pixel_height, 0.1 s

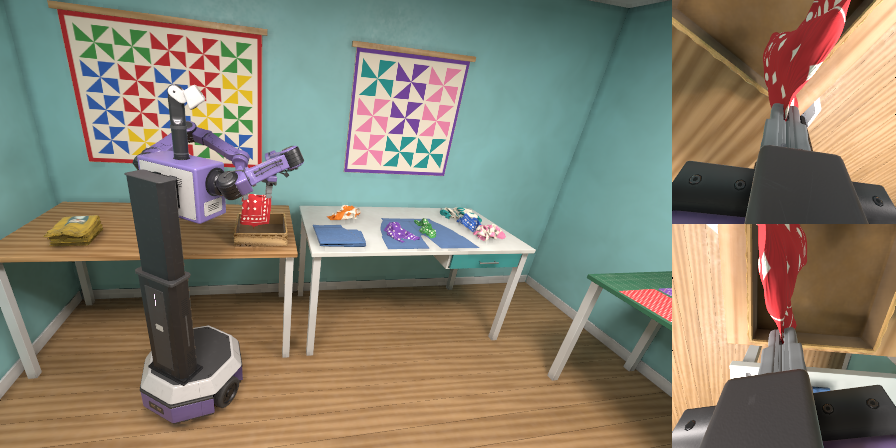R -326 603 1726, -9 99 -6, -45 1 89, 3. L -440 602 1667, 6 100 6, 66 1 -75, 4. Base. Camera 881, 4 39 92, 100 -9 0

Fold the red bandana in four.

R267195278500500500501 L244196279500500500498 B500500492
